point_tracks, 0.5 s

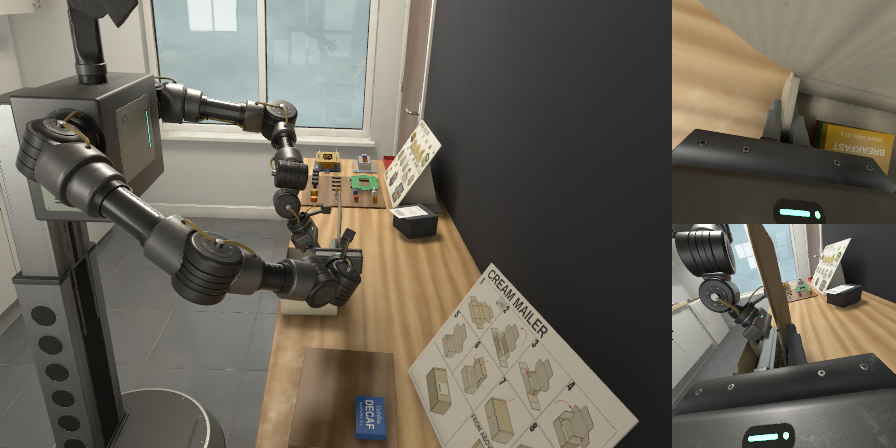R 4 51 1272, -2 -37 93, 100 3 3, 10. L -36 107 1473, 48 79 37, 1 42 -91, 9. Base. Camera 746, 4 -91 -41
0: (337.5, 264.6, 1.160)
1: (330.4, 243.2, 1.272)
2: (342.5, 243.6, 1.272)
10: (301.8, 227.2, 1.428)
11: (322.4, 262.3, 1.460)
12: (322.6, 257.4, 1.486)
base: (0.000, 0.000, 0.000)

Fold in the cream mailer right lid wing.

0: (337.2, 264.6, 1.161)
1: (331.7, 243.2, 1.272)
2: (341.6, 243.5, 1.273)
10: (301.6, 227.1, 1.429)
11: (322.2, 264.0, 1.451)
12: (322.5, 255.6, 1.496)
